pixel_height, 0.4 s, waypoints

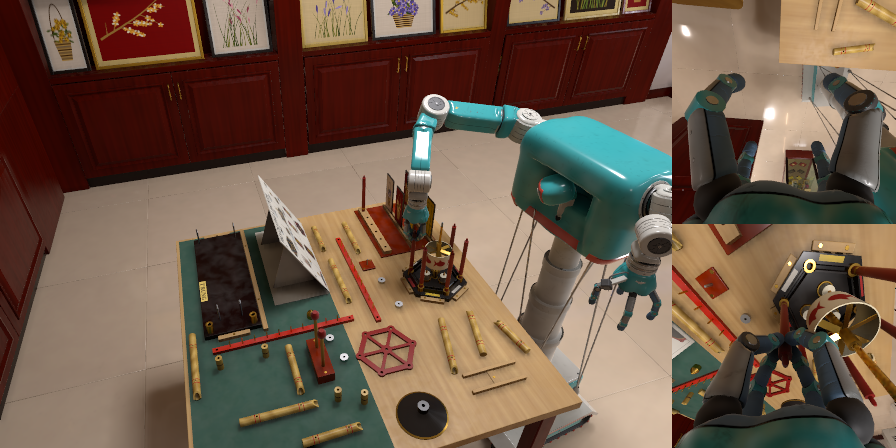R 247 1002 1281, 0 100 -2, 58 -1 -81, 7, tips 0 -9 122, 10 0 122, 0 11 123, -10 0 122. L 651 835 790, 0 100 1, -91 0 41, 106, tips 0 60 123, 59 0 123, 0 -60 124, -60 0 123. Base. Camera 1178, -1 59 80, 100 2 0

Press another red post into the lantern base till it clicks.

R413237171500500500493t500527478i464500466m500462465r536500466 L620306344500500500501t500500500i500500500r500500500 B500500500
